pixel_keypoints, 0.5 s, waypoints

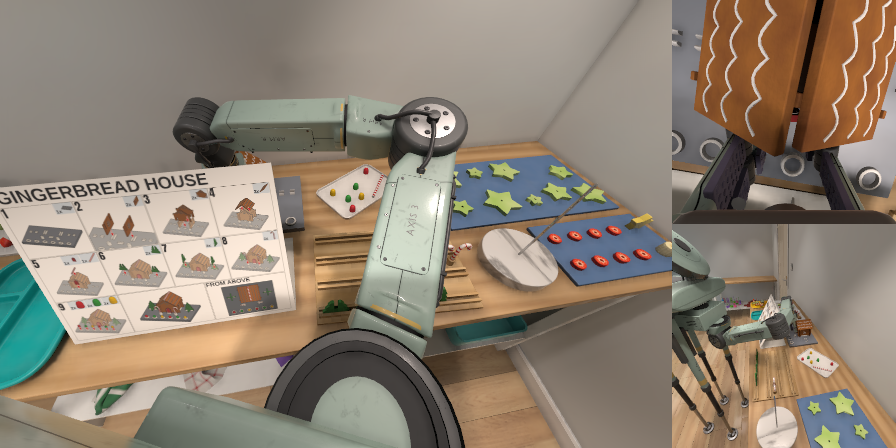R -246 -60 615, -8 42 90, 94 -27 21, 30. Base. Head 13 50. Camera 1344, 0 -64 -77

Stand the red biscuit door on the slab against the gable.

R392428514400471513416465510 B500500500
